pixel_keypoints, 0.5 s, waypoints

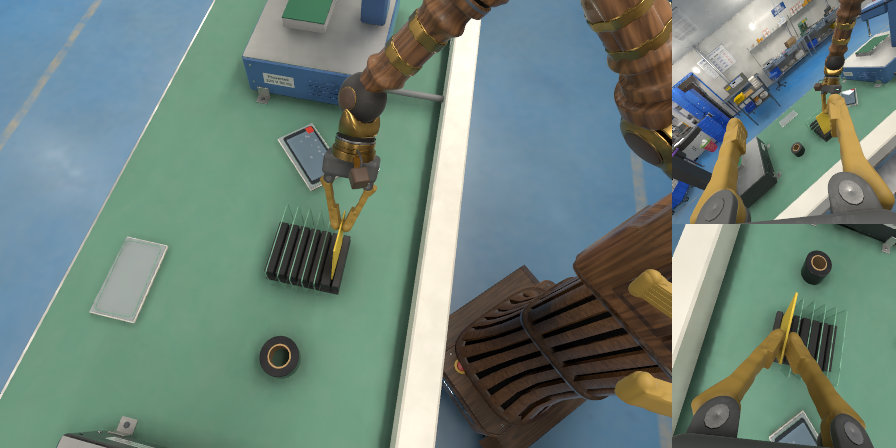R 11 -4 683, -14 88 46, -97 -20 10, 1. L 252 88 322, -83 -47 30, 55 -56 62, 100. Camera 769, 0 -42 -91

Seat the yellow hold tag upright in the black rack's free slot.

R512406510508503516499502515 L912798501811589500802751500
